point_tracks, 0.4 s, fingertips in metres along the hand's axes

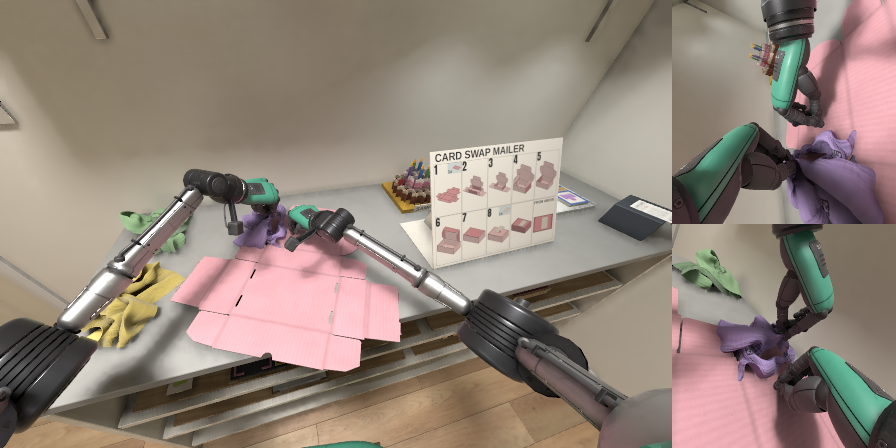R -118 26 676, -26 50 83, -56 -77 29, 0, tips 14 54 120, 22 54 126, 4 53 124, -12 51 122, -28 53 109. L -201 -39 656, -22 34 91, -87 36 -34, 0, tips 21 -45 123, 23 -58 128, 5 -39 120, -13 -47 122, -27 -49 109. Base. Head -6 33. Camera 488, 1 -75 -66
0: (300.9, 209.8, 0.577)
1: (297.2, 234.2, 0.673)
2: (293.8, 229.0, 0.679)
3 thumb: (0.014, 0.054, 0.120)
4 index: (0.022, 0.054, 0.126)
5 middle: (0.004, 0.053, 0.124)
6 ring: (-0.012, 0.051, 0.122)
7 little: (-0.028, 0.053, 0.109)
10: (262.6, 190.2, 0.546)
11: (262.4, 210.9, 0.652)
12: (269.1, 208.5, 0.659)
13 thumb: (0.021, -0.045, 0.123)
14 index: (0.023, -0.058, 0.128)
15 middle: (0.005, -0.039, 0.120)
16 ring: (-0.013, -0.047, 0.122)
17 little: (-0.027, -0.049, 0.109)
base: (0.000, 0.000, 0.000)
head: (-0.102, 0.579)

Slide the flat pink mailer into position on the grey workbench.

0: (300.5, 212.5, 0.581)
1: (297.6, 236.9, 0.677)
2: (294.2, 231.8, 0.683)
3 thumb: (0.020, 0.081, 0.101)
4 index: (0.019, 0.028, 0.113)
5 middle: (0.005, 0.042, 0.119)
7 little: (-0.027, 0.054, 0.109)
10: (262.3, 190.3, 0.545)
11: (262.0, 211.1, 0.651)
12: (268.7, 208.8, 0.658)
13 thumb: (0.022, -0.083, 0.099)
14 index: (0.018, -0.024, 0.111)
15 middle: (0.005, -0.037, 0.119)
head: (-0.099, 0.579)
